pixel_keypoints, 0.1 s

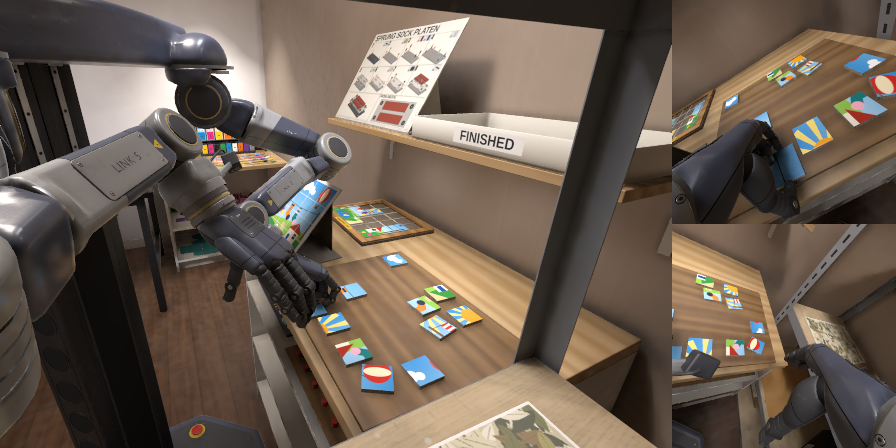R -94 106 478, -1 92 39, 97 11 -23, 96, tips 15 -12 123, 21 106 124, 4 106 125, -13 107 122, -28 104 102. L -48 182 724, 6 97 24, -91 15 -39, 30, tips 15 -14 110, 17 -74 107, 6 -43 72, -10 -40 64, -21 -39 58. Base. Camera 458, 1 -92 -39

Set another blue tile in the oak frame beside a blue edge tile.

R425493500 L472546498468630502484624494t500495499i500505499m500500497r500500497l501499498 B500500500
